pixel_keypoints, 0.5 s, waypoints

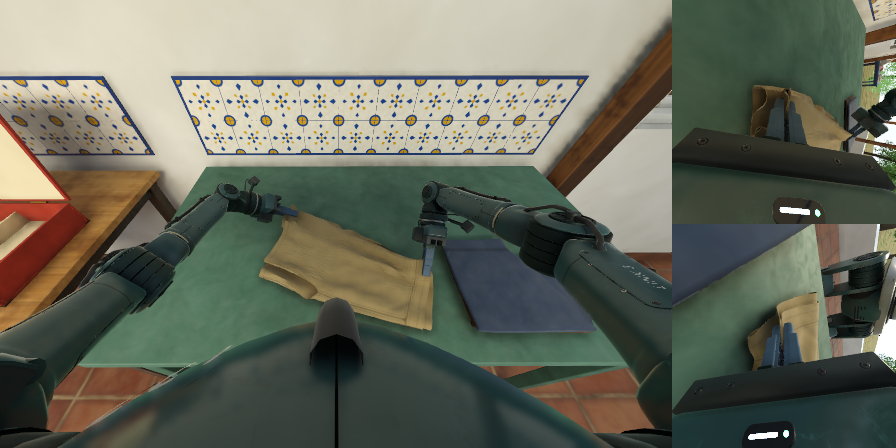R 239 126 610, -15 99 -2, -12 -4 -99, 3. L -141 -33 752, 75 19 64, 67 -22 -71, 3. Base. Head 0 48. Camera 1380, 0 -67 -74

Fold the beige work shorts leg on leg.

R594500503587566497589567510 L422469503459479498455484508 B500500500
